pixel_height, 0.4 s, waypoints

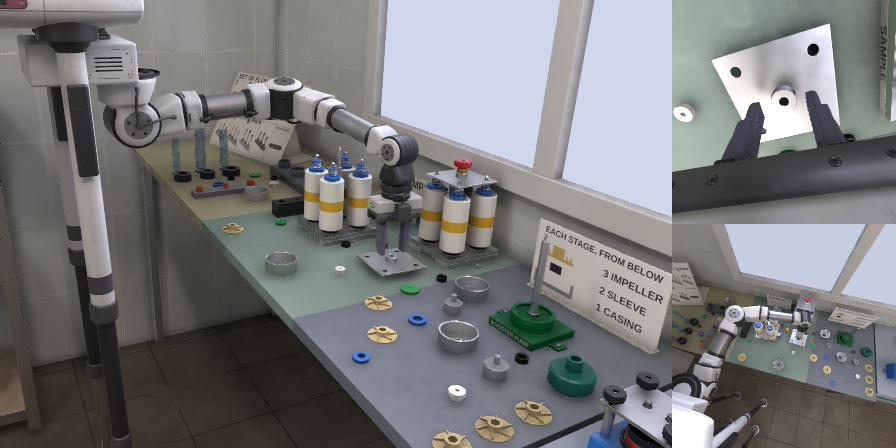R 146 540 1249, 1 100 -1, 91 0 41, 44. Base. Camera 588, 1 36 93, 100 -4 0

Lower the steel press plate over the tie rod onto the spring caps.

R390254029500500500476
